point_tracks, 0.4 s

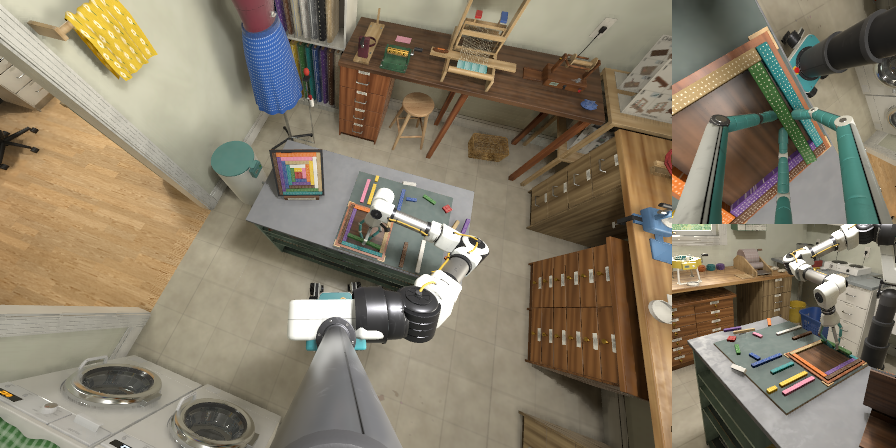R 146 81 1153, -18 63 75, -97 4 -25, 23, tips 0 -18 199, 17 9 200, -15 7 198. Base. Camera 1165, 0 -36 -93
0: (370.3, 224.2, 1.063)
1: (367.3, 238.6, 1.159)
2: (359.5, 239.0, 1.148)
3: (0.000, -0.018, 0.199)
4: (0.017, 0.009, 0.200)
5: (-0.015, 0.007, 0.198)
base: (0.000, 0.000, 0.000)

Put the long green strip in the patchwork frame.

0: (368.9, 225.5, 1.066)
1: (364.9, 240.1, 1.159)
2: (359.9, 240.5, 1.152)
3: (0.000, -0.014, 0.198)
4: (0.008, 0.003, 0.197)
5: (-0.008, 0.006, 0.196)
